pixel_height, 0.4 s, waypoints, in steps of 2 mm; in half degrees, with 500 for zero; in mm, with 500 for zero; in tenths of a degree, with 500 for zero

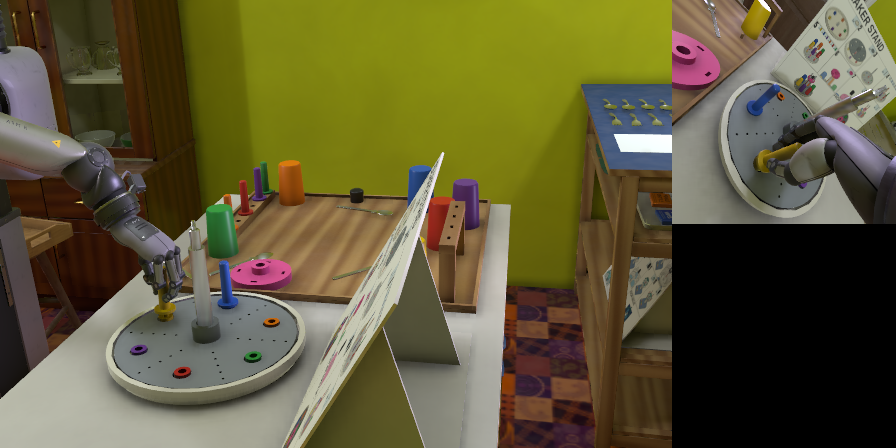R -269 468 962, -2 100 6, 87 4 -49, 10, tips 13 28 103, 18 51 105, 4 51 106, -8 34 55. Base. Camera 1336, -2 37 93, 100 4 0

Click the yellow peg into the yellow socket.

R164299426494500498490t499503499i500499500m500497499r500500500 B500500500
